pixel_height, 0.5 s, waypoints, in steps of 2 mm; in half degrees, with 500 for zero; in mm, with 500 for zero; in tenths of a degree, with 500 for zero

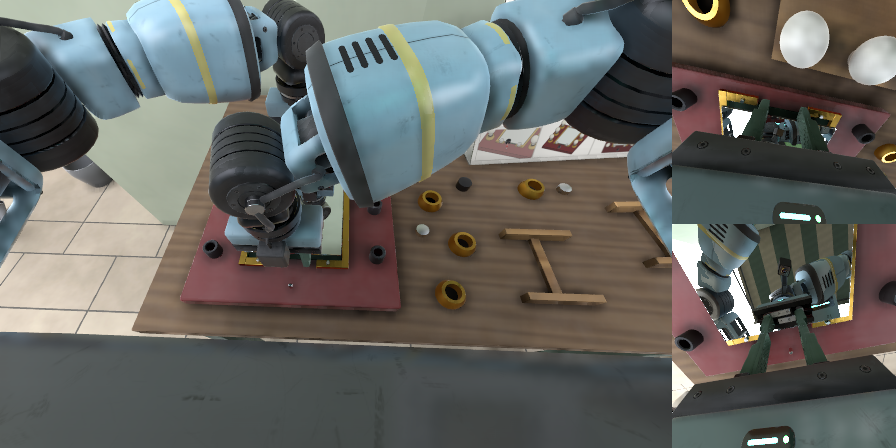R -73 374 166, 0 100 3, 100 0 -4, 40. L -62 370 406, 0 100 -2, 100 0 -4, 40. Base. Camera 1228, 0 85 52, 100 0 0

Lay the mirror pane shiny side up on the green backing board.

R292254424503500499499 L306156425497500500499 B500500500
